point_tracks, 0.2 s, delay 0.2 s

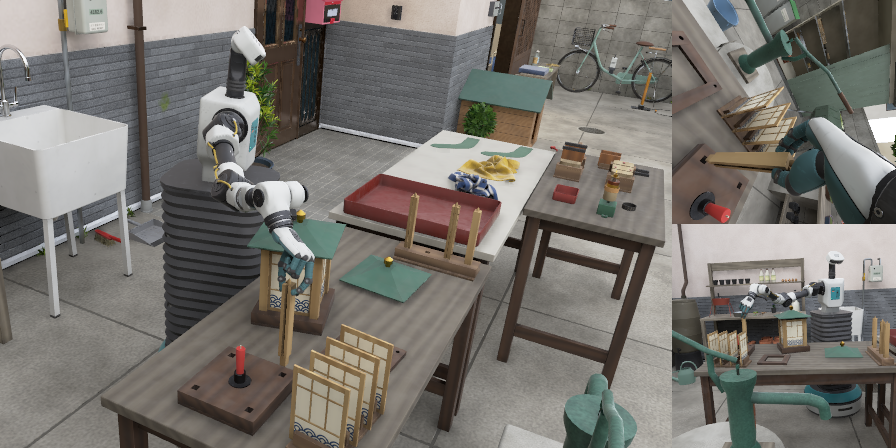R -107 150 1456, -26 96 -4, 90 23 -36, 18, tips 15 30 124, 23 63 125, 6 63 125, -10 38 59, -21 39 54. Base. Camera 1758, 8 -91 -40
0: (302.5, 237.5, 1.460)
1: (281.8, 285.0, 1.463)
2: (296.1, 289.4, 1.449)
3: (0.015, 0.030, 0.124)
4: (0.023, 0.063, 0.125)
5: (0.006, 0.063, 0.125)
6: (-0.010, 0.038, 0.059)
7: (-0.021, 0.039, 0.054)
base: (0.000, 0.000, 0.000)

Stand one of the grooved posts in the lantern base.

0: (300.7, 244.5, 1.466)
1: (282.5, 292.6, 1.465)
2: (291.2, 295.4, 1.456)
3: (0.017, 0.047, 0.119)
4: (0.022, 0.054, 0.123)
5: (0.006, 0.056, 0.121)
6: (-0.010, 0.038, 0.060)
7: (-0.020, 0.039, 0.054)
